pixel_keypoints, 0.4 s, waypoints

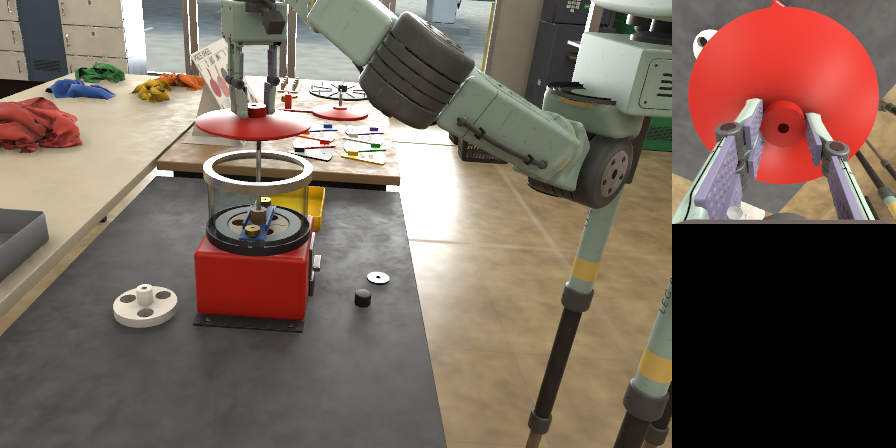R -127 -189 866, -6 91 42, 87 -16 47, 36. Base. Camera 554, 6 -91 -42

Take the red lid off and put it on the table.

R376226352362367358394361365 B500500500
